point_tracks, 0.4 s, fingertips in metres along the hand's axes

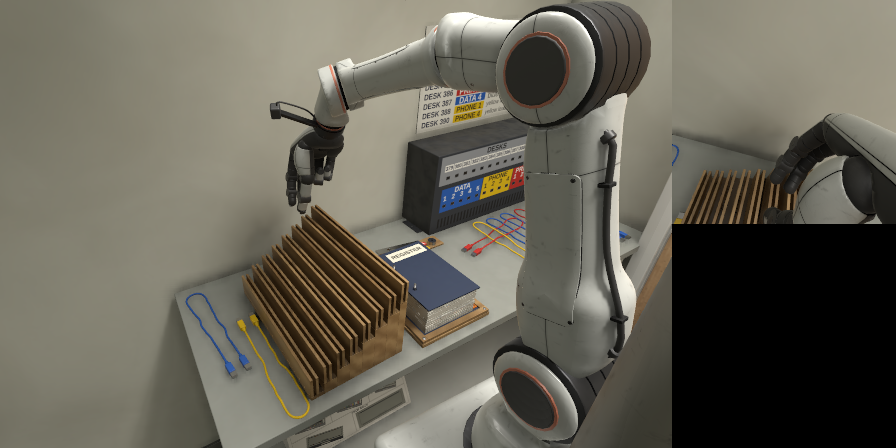R -83 -52 908, -14 94 32, -28 -35 90, 29, tips 22 41 176, 34 91 178, 8 91 178, -14 58 93, -30 56 85. Base. Camera 705, -1 -85 -53
0: (304.9, 148.4, 0.869)
1: (301.2, 203.7, 0.887)
2: (297.1, 197.4, 0.930)
3 thumb: (0.022, 0.041, 0.176)
4 index: (0.034, 0.091, 0.178)
5 middle: (0.008, 0.091, 0.178)
6 ring: (-0.014, 0.058, 0.093)
7 little: (-0.030, 0.056, 0.085)
base: (0.000, 0.000, 0.000)

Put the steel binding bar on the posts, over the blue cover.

0: (305.6, 148.3, 0.870)
1: (301.8, 203.5, 0.887)
2: (297.7, 197.2, 0.931)
3 thumb: (0.021, 0.041, 0.176)
5 middle: (0.008, 0.091, 0.179)
base: (0.000, -0.069, 0.000)
